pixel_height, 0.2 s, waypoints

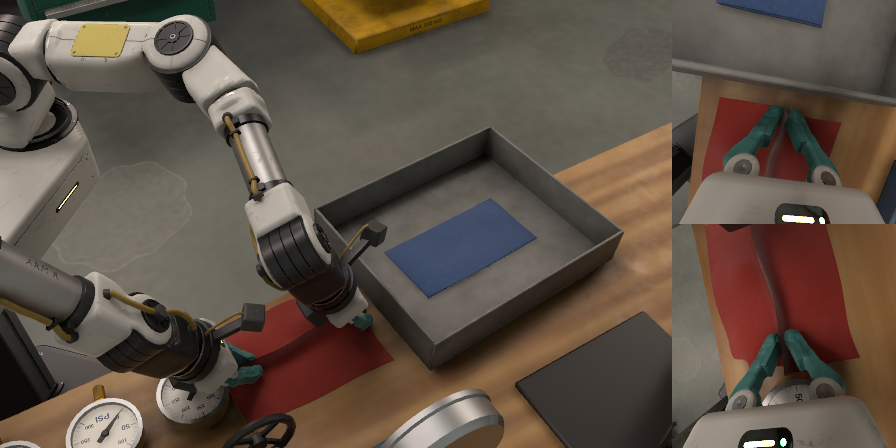R -108 741 445, 51 82 28, 49 0 -87, 3. L 30 741 523, 38 90 21, 48 0 -88, 3. Camera 757, 0 73 68, 100 0 0

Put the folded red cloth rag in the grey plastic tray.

R247367013500500500502 L357316012500500500503
